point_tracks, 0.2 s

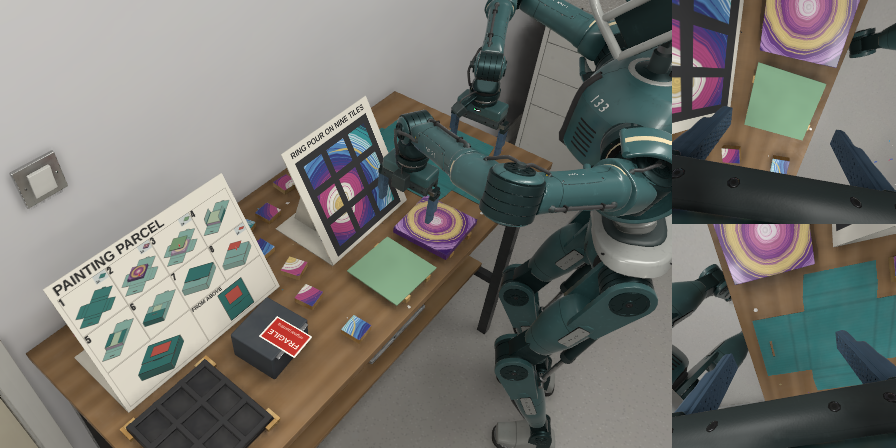R 340 -200 1511, 1 70 71, -79 -43 44, 110. L 151 -41 1347, -1 69 72, 78 46 -42, 110. Base. Camera 1129, 0 -70 -71
0: (482.0, 99.6, 1.426)
1: (498.1, 151.3, 1.483)
2: (450.9, 131.3, 1.540)
10: (410.0, 162.1, 1.260)
11: (429.9, 217.6, 1.319)
12: (380.3, 191.1, 1.374)
base: (0.000, 0.000, 0.000)

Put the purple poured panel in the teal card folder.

0: (477.0, 112.4, 1.438)
1: (492.3, 164.2, 1.492)
2: (445.5, 143.9, 1.549)
10: (413.6, 171.7, 1.285)
11: (434.4, 224.1, 1.348)
12: (385.3, 198.2, 1.402)
